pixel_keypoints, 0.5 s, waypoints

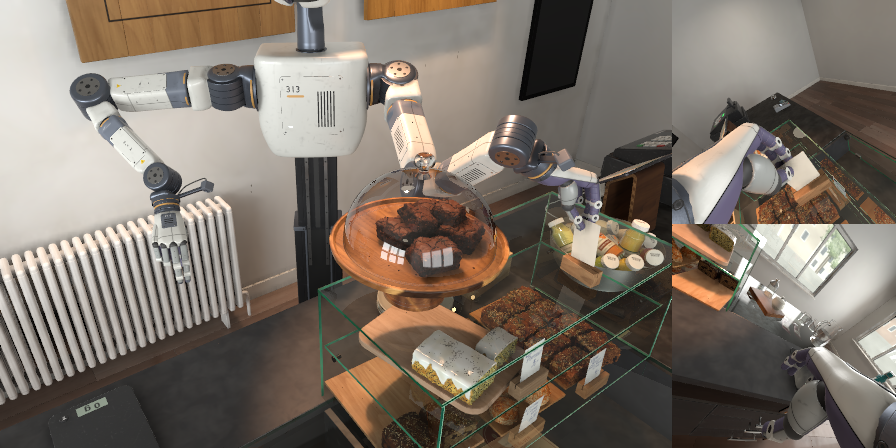R -362 107 1293, 6 93 36, 27 33 -90, 78, tips 15 0 125, 24 93 125, 7 93 126, -10 40 66, -21 39 59. L 461 -2 1020, 28 90 34, -90 37 -22, 0, tips 15 -42 123, 23 -56 126, 5 -53 126, -10 -42 58, -21 -41 53. Base. Camera 929, -1 -86 -51

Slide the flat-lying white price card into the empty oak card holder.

R339495500t500500500i500500500m500500500r500500500l500500500 L736410502t500493498i500502500m500503499r500499499l501500500 B500500500
